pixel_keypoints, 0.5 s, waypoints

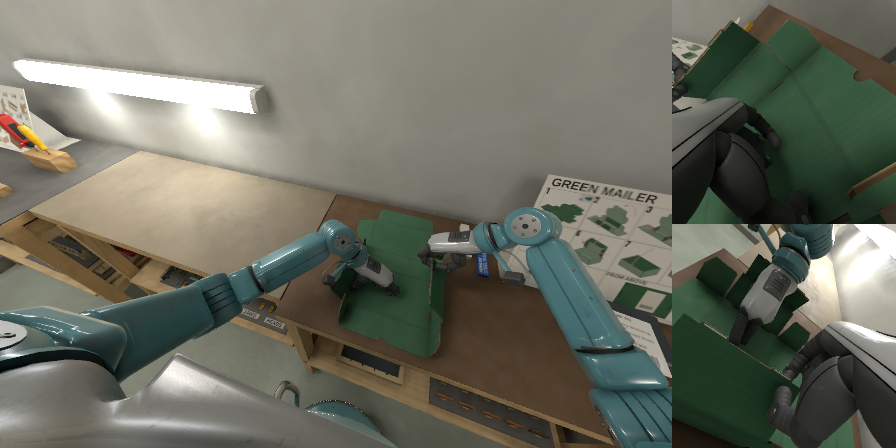R 243 108 563, -2 67 74, -87 -37 32, 0, tips 17 37 104, 19 53 110, 6 45 63. L 106 188 621, 3 68 73, -97 -14 18, 38, tips 15 -11 111, 15 -83 114, 7 -44 74. Base. Head 19 47. Camera 587, 0 -68 -73

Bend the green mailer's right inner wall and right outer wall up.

R643527477621574482613568482t502508498i502488492m500500500 L542569515525600513547607513t500500500i499491502m500500500
